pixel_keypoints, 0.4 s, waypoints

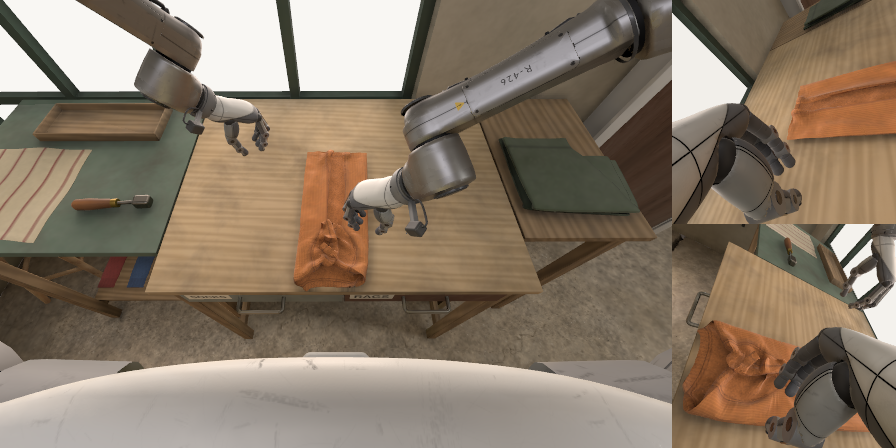R 69 6 617, 9 53 84, -89 -33 30, 32, tips 15 27 134, 25 75 135, 7 74 135, -12 75 132. L -208 -190 712, 0 51 86, -82 49 -29, 24, tips 15 -30 134, 25 -71 135, 6 -71 136, -12 -71 131. Base. Head 0 59. Camera 1447, 0 -51 -86

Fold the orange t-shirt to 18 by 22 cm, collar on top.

R479461575503510564479508558t500500500i500500500m500500500r500500500 L402322500406391499425378502t500501500i500499500m500500500r500500500 B500500500
